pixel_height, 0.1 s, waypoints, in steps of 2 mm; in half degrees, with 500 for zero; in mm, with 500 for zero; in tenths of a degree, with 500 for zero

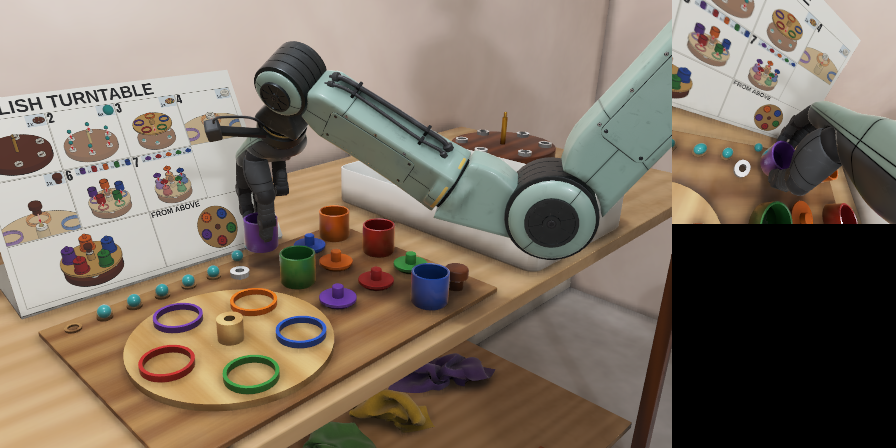R -114 366 897, 0 100 0, -33 0 94, 43, tips 19 25 149, 31 88 150, 8 87 150, -14 50 69. Base. Camera 1245, 0 38 92, 100 1 0

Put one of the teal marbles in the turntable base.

R262215444500498500486t501512498i499493499m500495499r500501499
